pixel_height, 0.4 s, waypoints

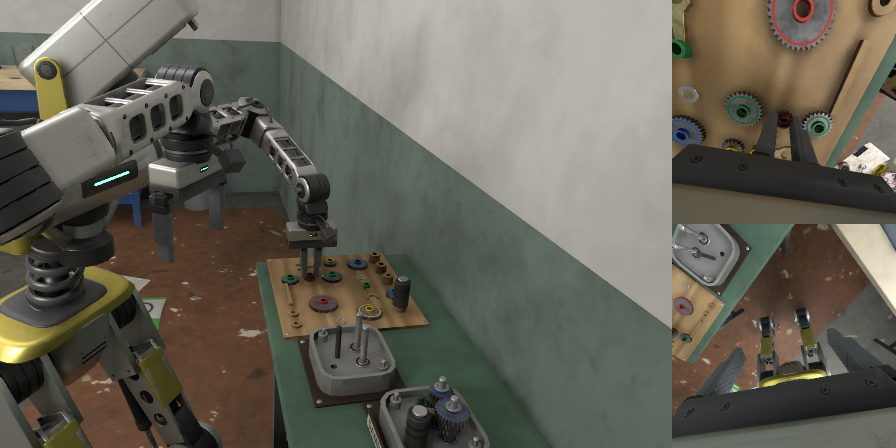R -189 333 690, 0 100 0, -37 0 -93, 110. L -28 600 1083, 0 100 0, -97 0 -23, 17. Base. Camera 621, 2 40 92, 100 -5 0

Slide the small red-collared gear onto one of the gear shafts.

L309266035499500500483 B499500500
